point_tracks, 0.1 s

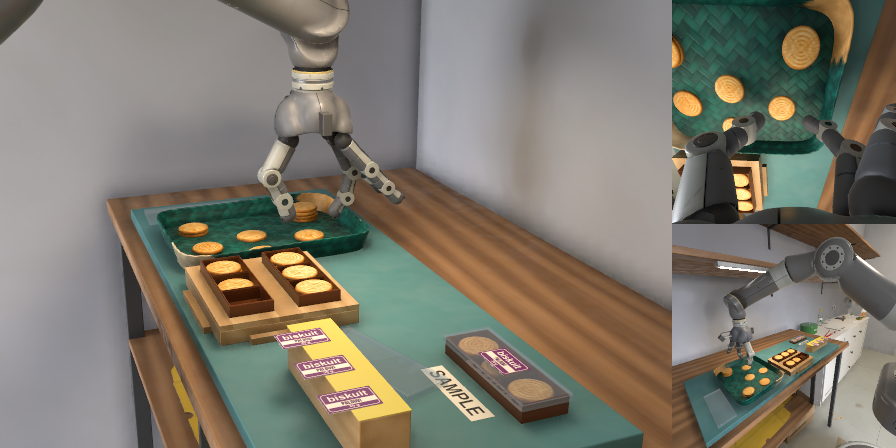R -36 -28 1291, -1 95 32, 94 -10 34, 51, tips 0 -38 176, 30 124 157, 0 36 178, -30 124 158. Base. Camera 467, 0 -95 -33
0: (311.5, 125.8, 1.252)
1: (288.6, 206.8, 1.279)
2: (333.4, 202.3, 1.303)
3: (0.000, -0.038, 0.176)
4: (0.030, 0.124, 0.157)
5: (0.000, 0.036, 0.178)
6: (-0.030, 0.124, 0.158)
base: (0.000, 0.000, 0.000)

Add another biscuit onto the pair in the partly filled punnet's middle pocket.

0: (311.7, 126.1, 1.252)
1: (289.1, 207.1, 1.279)
2: (334.2, 202.3, 1.303)
3: (0.000, -0.039, 0.176)
6: (-0.030, 0.125, 0.157)
